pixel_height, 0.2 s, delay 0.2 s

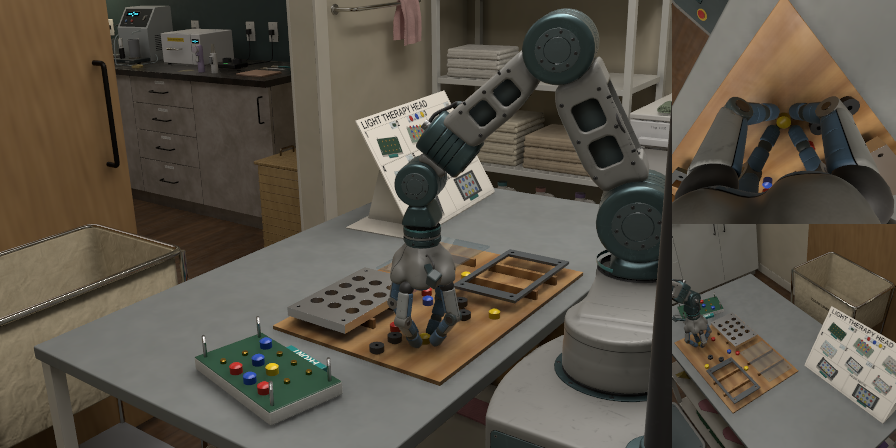R 116 608 1220, 0 100 0, -76 0 65, 26, tips 0 -22 158, 23 0 158, 0 23 157, -22 0 158. Base. Camera 634, -2 32 95, 100 5 0

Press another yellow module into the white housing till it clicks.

R424332026500500500486t500508500i493500500m500493500r507500500 B500500500
